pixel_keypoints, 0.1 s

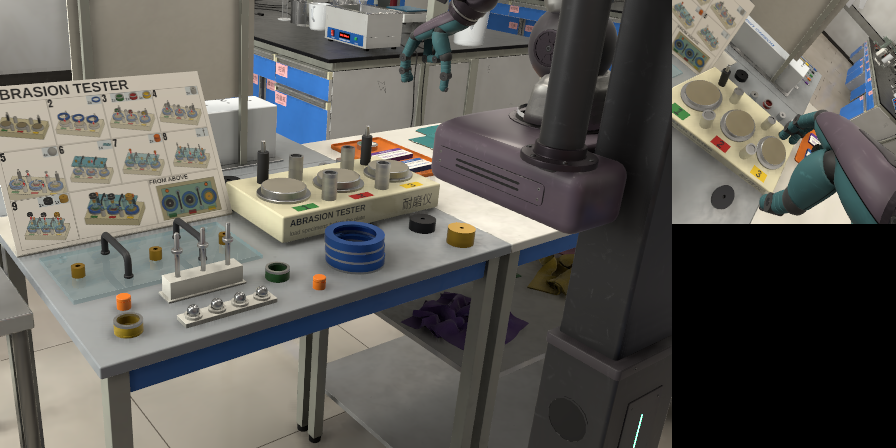R 168 -273 1411, -7 92 38, -69 -32 65, 74, tips 15 2 125, 24 90 126, 6 92 125, -10 40 66, -21 39 60. Base. Camera 584, 6 -92 -39

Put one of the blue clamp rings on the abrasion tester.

R589206489596310498562297480t500512500i500489500m500488500r500500500l499500501 B500500500
